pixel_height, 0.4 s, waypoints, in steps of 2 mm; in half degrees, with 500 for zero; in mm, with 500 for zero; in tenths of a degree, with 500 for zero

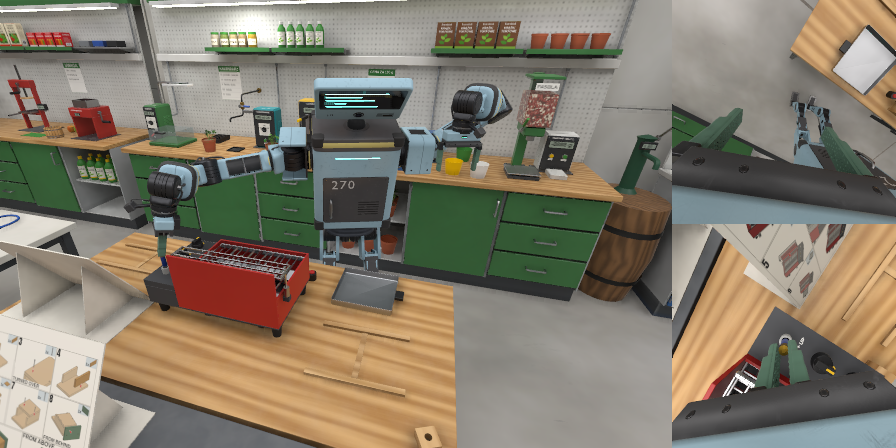R -525 547 875, -21 97 -12, -48 0 88, 13. L 408 357 1111, 0 100 0, -100 0 -7, 110. Base. Camera 1615, 0 46 89, 100 0 0

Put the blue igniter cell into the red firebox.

R161252530500499500487 L455166629 B500499500
